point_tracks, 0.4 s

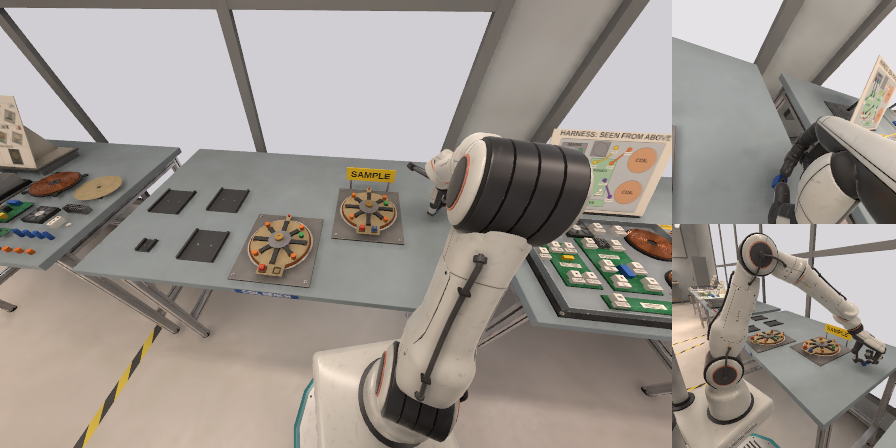R 393 -49 871, 0 68 73, 79 -45 42, 1, tips 25 49 154, 27 81 157, 9 64 90, -15 59 80, -31 59 72. Base. Head -8 47. Camera 631, 0 -68 -73
0: (447.2, 185.7, 0.783)
1: (434.3, 211.6, 0.867)
2: (437.7, 209.3, 0.876)
3: (0.025, 0.049, 0.154)
4: (0.027, 0.081, 0.157)
5: (0.009, 0.064, 0.090)
6: (-0.015, 0.059, 0.080)
7: (-0.031, 0.059, 0.072)
base: (0.000, 0.000, 0.000)
head: (-0.140, 0.819)

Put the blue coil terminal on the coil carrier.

0: (426.3, 184.5, 0.726)
1: (415.0, 212.6, 0.809)
2: (417.9, 209.9, 0.818)
3: (0.026, 0.063, 0.148)
4: (0.028, 0.067, 0.149)
5: (0.009, 0.063, 0.090)
6: (-0.015, 0.060, 0.079)
7: (-0.030, 0.059, 0.073)
head: (-0.138, 0.820)
